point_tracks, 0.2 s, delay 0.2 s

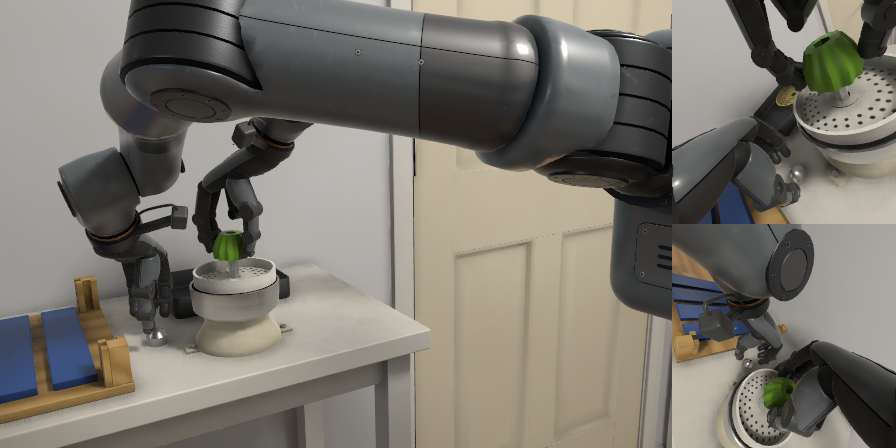R -139 25 838, 4 97 23, -83 -10 55, 42, tips 17 18 123, 26 76 125, 6 76 124, -14 43 56. L -248 123 855, 5 97 22, 5 22 -97, 37, tips 17 -20 123, 26 -73 124, 6 -74 124, -15 -74 121. Base. Camera 344, -4 -97 -22
0: (223.3, 151.5, 0.810)
1: (247.8, 244.2, 0.821)
2: (213.7, 238.9, 0.855)
3: (0.017, 0.018, 0.123)
4: (0.026, 0.076, 0.125)
5: (0.006, 0.076, 0.124)
6: (-0.014, 0.043, 0.056)
10: (141.8, 227.6, 0.829)
11: (147.2, 321.2, 0.827)
12: (157.0, 306.1, 0.883)
13: (0.017, -0.020, 0.123)
14: (0.026, -0.073, 0.124)
15: (0.006, -0.074, 0.124)
16: (-0.015, -0.074, 0.121)
base: (0.000, 0.000, 0.000)

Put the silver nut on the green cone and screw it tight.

0: (224.5, 159.1, 0.812)
1: (244.7, 250.8, 0.827)
2: (218.8, 246.5, 0.852)
3: (0.019, 0.036, 0.119)
4: (0.025, 0.068, 0.123)
5: (0.006, 0.068, 0.122)
6: (-0.013, 0.043, 0.056)
10: (142.7, 235.0, 0.830)
11: (148.0, 328.5, 0.829)
12: (157.7, 313.0, 0.884)
